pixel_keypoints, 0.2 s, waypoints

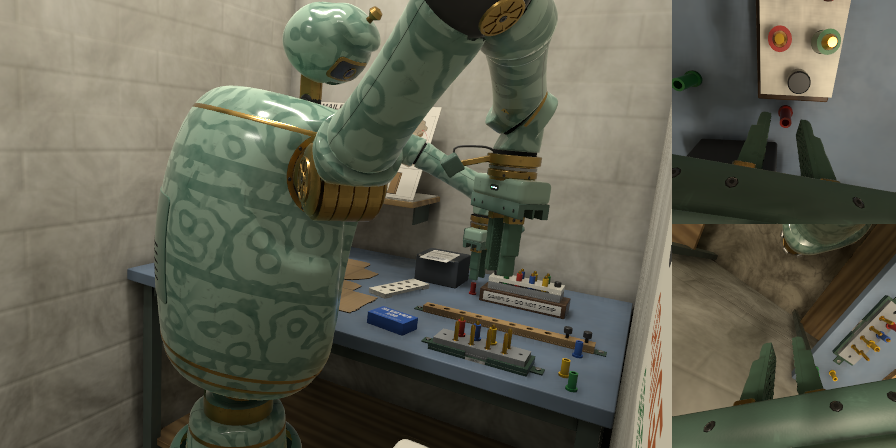R 226 56 736, -8 98 18, -29 -20 94, 19. L 363 128 1362, -8 98 19, -66 10 -75, 29. Base. Camera 1203, 7 -98 -18

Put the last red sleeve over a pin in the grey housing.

R673430500 L641518504631588504640583504 B500500500
